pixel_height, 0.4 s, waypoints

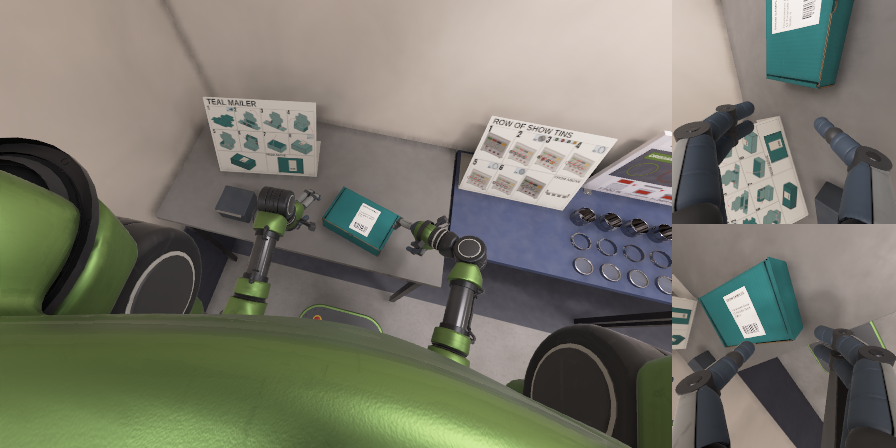R 219 825 299, -29 91 29, 65 41 -64, 66, tips 0 -42 145, 12 41 147, -12 41 147. L -85 813 397, 40 71 58, -40 70 -58, 66, tips 0 43 146, 12 -40 147, -12 -41 146. Base. Camera 1015, 0 92 38, 100 0 0

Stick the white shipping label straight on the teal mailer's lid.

R404236191500500500501t500500500i500500500m500500500 L309207203500500500501t500500500i500500500m500500500 B500500500
